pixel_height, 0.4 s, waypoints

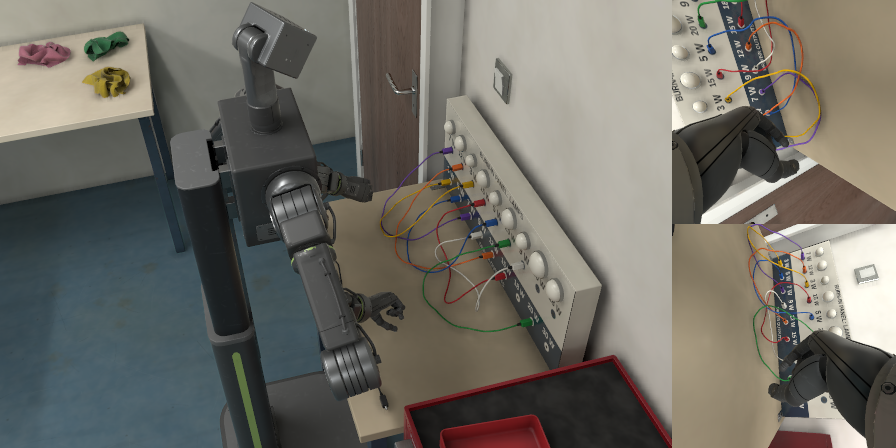R 61 1329 1133, 58 80 -14, 49 -20 85, 11, tips 13 23 104, 13 56 105, 6 37 62, -8 34 55, -18 33 50. L -8 1331 1605, 18 62 76, -92 -16 35, 11, tips 12 -23 104, 13 -56 105, 5 -37 62, -8 -34 55, -18 -33 50. Base. Camera 1440, -4 67 74, 100 6 0

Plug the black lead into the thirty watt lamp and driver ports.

R383365080483557515500t500500500i500500500r500500500l500500500 L331211084493454488501t500500500i500500500m500500499r500500499l500500499 B500500500
